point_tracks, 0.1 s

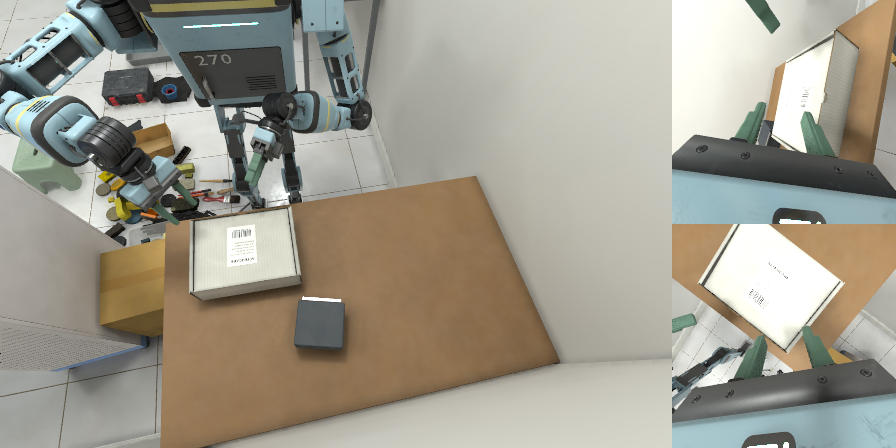R -363 -32 757, 31 58 76, -49 77 -39, 50. L -218 -115 832, -33 94 -8, -10 5 99, 50. Base. Camera 901, 4 -43 -90
0: (142.7, 174.0, 0.667)
1: (191.2, 198.2, 0.771)
2: (170.9, 220.8, 0.743)
10: (267.1, 136.1, 0.841)
11: (253.1, 181.0, 0.866)
12: (248.7, 175.9, 0.797)
base: (0.000, 0.000, 0.000)

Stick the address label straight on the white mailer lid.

done
